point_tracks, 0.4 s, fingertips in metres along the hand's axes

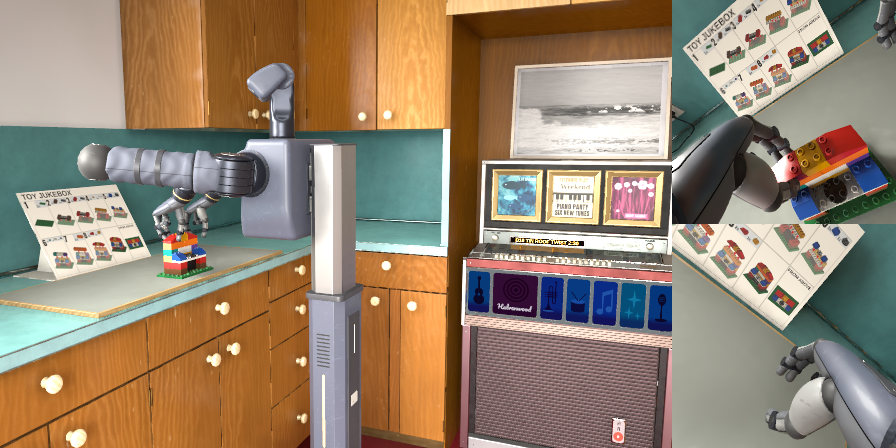R -492 33 2117, 0 99 14, -92 -5 40, 43, tips 15 17 124, 24 76 126, 6 76 126, -10 40 66, -21 39 60. L -502 39 1842, 2 98 21, 93 6 -37, 25, tips 15 -25 124, 24 -65 125, 6 -66 124, -10 -43 56, -22 -42 51. Base. Camera 413, -1 -99 -13
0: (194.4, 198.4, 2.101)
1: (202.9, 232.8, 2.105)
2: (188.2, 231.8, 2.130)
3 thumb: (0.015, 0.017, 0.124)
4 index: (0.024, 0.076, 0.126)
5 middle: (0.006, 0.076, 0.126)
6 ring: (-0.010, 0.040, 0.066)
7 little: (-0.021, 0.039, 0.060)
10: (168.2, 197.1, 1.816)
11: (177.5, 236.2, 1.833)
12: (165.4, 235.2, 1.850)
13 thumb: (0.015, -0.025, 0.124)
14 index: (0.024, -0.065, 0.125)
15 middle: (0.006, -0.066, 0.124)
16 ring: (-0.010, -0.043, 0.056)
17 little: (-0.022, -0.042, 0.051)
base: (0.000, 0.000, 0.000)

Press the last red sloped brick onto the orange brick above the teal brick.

0: (193.8, 198.7, 2.102)
1: (202.5, 233.0, 2.105)
2: (187.7, 232.0, 2.131)
4 index: (0.024, 0.077, 0.125)
10: (167.8, 197.4, 1.818)
11: (175.4, 236.2, 1.836)
12: (167.2, 235.7, 1.847)
13 thumb: (0.019, -0.060, 0.110)
14 index: (0.021, -0.045, 0.119)
15 middle: (0.005, -0.051, 0.118)
16 ring: (-0.010, -0.044, 0.056)
17 little: (-0.021, -0.041, 0.051)
